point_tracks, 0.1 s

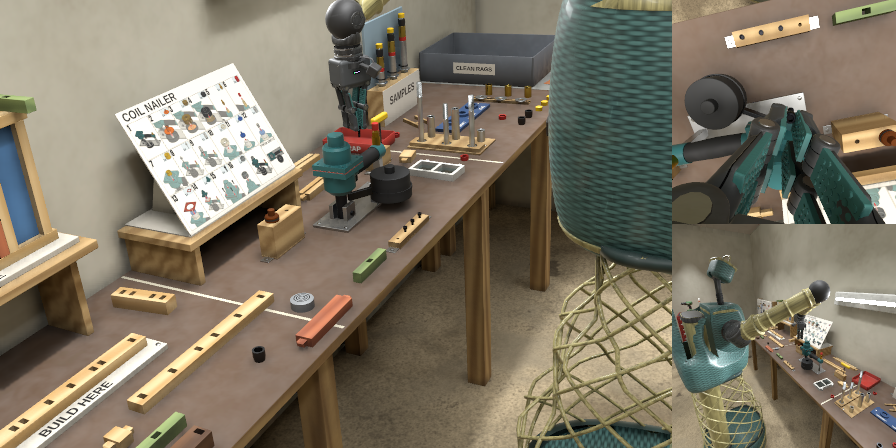R 42 -236 1874, 10 91 41, -85 29 -45, 9. Base. Camera 845, -9 -90 -42
0: (348.8, 68.2, 1.825)
1: (358.6, 118.4, 1.881)
2: (348.2, 121.3, 1.868)
base: (0.000, 0.000, 0.000)

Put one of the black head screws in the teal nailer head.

0: (336.1, 60.9, 1.865)
1: (344.9, 110.6, 1.919)
2: (337.2, 112.5, 1.911)
